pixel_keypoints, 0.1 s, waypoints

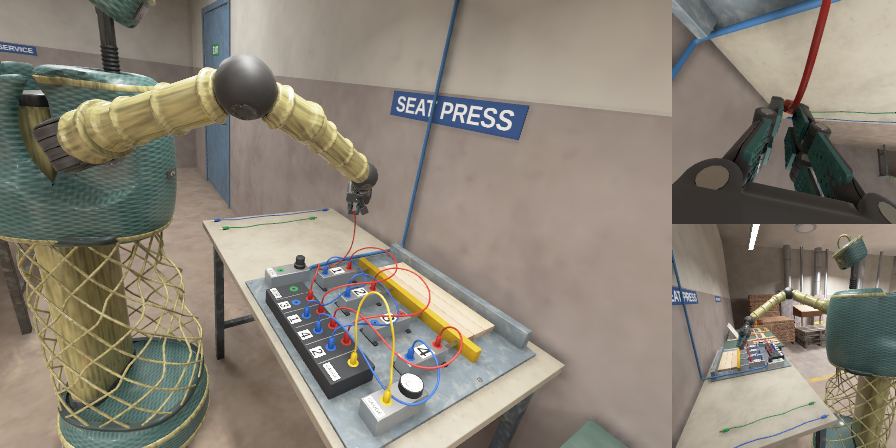R 69 -64 1231, -8 36 93, -99 -12 -4, 14. Base. Camera 649, 12 -92 -38

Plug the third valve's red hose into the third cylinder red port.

R538438424533475418528473418 B500500500
